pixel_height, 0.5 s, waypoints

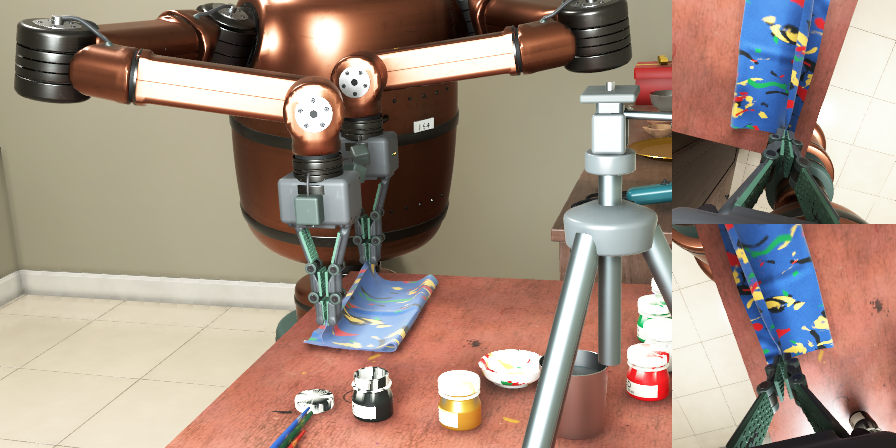R -40 458 1285, 0 100 0, 94 0 -33, 2. L 23 454 1533, 0 100 0, -94 0 33, 2. Camera 511, -2 26 97, 100 7 0

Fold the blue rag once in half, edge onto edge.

R316319037500496500498 L366261037500500500498
